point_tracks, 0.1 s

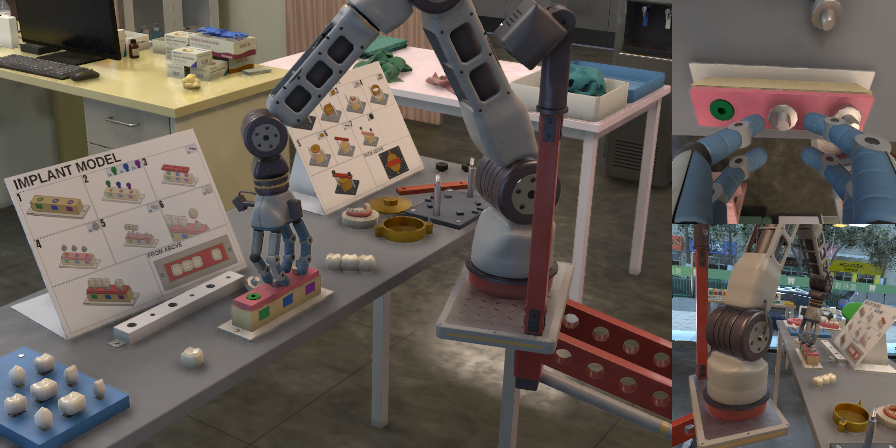R -90 84 1783, 13 95 30, 54 -32 78, 35, tips 18 -25 146, 18 26 147, -18 25 146, -18 -25 146. Base. Camera 826, 0 -93 -37
0: (274.1, 206.0, 1.747)
1: (274.7, 276.1, 1.761)
2: (292.9, 265.0, 1.804)
3: (0.018, -0.025, 0.146)
4: (0.018, 0.026, 0.147)
5: (-0.018, 0.025, 0.146)
6: (-0.018, -0.025, 0.146)
base: (0.000, 0.000, 0.000)

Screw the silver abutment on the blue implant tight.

0: (274.4, 205.9, 1.747)
1: (284.5, 275.0, 1.766)
2: (287.0, 261.9, 1.817)
